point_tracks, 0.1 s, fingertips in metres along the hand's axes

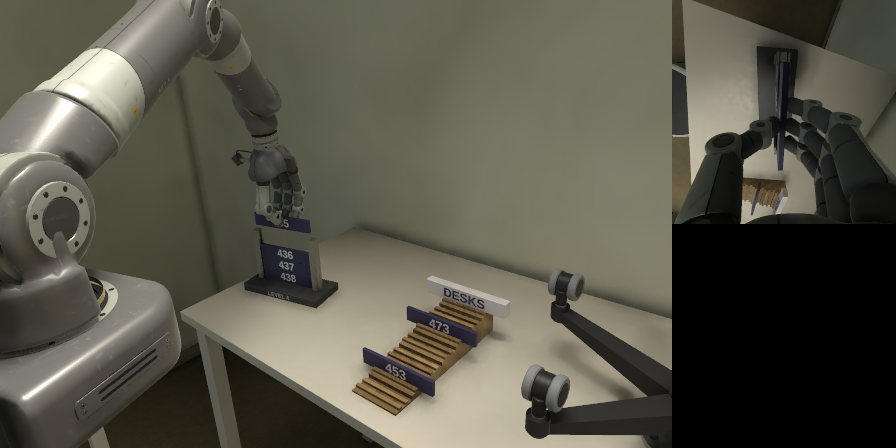R -129 -21 1273, 14 87 47, 50 -47 73, 1, tips 0 -15 175, 30 9 177, 0 9 178, -30 9 178. Base. Camera 652, -8 -92 -38
0: (270.4, 167.4, 1.217)
1: (277.8, 216.3, 1.265)
2: (282.9, 212.3, 1.281)
3 thumb: (0.000, -0.015, 0.175)
4 index: (0.030, 0.009, 0.177)
5 middle: (0.000, 0.009, 0.178)
6 ring: (-0.030, 0.009, 0.178)
base: (0.000, 0.000, 0.000)

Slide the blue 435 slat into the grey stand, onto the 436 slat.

0: (270.9, 170.1, 1.220)
1: (278.3, 218.8, 1.269)
2: (283.3, 214.9, 1.283)
3 thumb: (0.000, 0.020, 0.154)
4 index: (0.030, -0.012, 0.167)
5 middle: (0.000, -0.010, 0.168)
6 ring: (-0.030, -0.012, 0.168)
